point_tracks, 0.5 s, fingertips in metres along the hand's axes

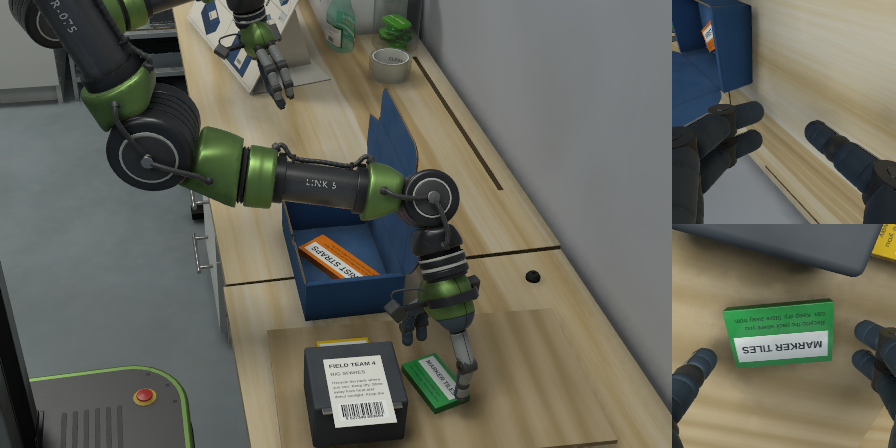R 138 186 1214, -4 80 60, -46 -54 70, 100, tips 0 -59 146, 12 58 147, -12 58 147. L -100 -233 1633, 38 92 -8, -18 16 97, 30, tips 0 24 145, 12 -23 147, -12 -23 146. Base. Camera 922, 3 -80 -60
0: (446.1, 293.5, 1.143)
1: (460.8, 389.8, 1.172)
2: (413.4, 332.2, 1.256)
3 thumb: (0.000, -0.059, 0.146)
4 index: (0.012, 0.058, 0.147)
5 middle: (-0.012, 0.058, 0.147)
10: (255.9, 36.3, 1.643)
11: (278.7, 99.6, 1.657)
12: (281.9, 91.6, 1.609)
13 thumb: (0.000, 0.024, 0.145)
14 index: (0.012, -0.023, 0.147)
15 middle: (-0.012, -0.023, 0.146)
base: (0.000, 0.000, 0.000)

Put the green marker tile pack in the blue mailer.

0: (444.5, 311.9, 1.157)
1: (458.8, 406.9, 1.186)
2: (412.5, 348.4, 1.271)
4 index: (0.012, 0.059, 0.147)
10: (256.2, 36.3, 1.643)
11: (279.0, 99.7, 1.657)
12: (282.2, 91.6, 1.609)
15 middle: (-0.012, -0.024, 0.146)
